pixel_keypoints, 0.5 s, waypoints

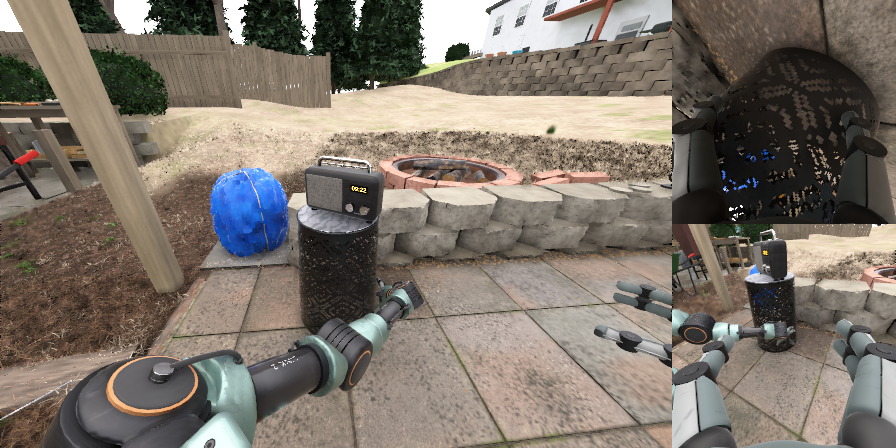R 427 132 335, -55 -19 81, 83 -27 49, 113, tips 0 -65 146, 12 64 147, -12 65 147. L 149 300 883, -29 36 89, -36 82 -45, 126, tips 0 75 145, 12 -73 147, -12 -82 142. Head 40 28. Camera 804, 0 -88 -47

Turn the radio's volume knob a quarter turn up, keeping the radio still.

R906716502772665498790601504t500500500i500500500m500500500 L542603523523634518529584515t500500500i500499500m500531510
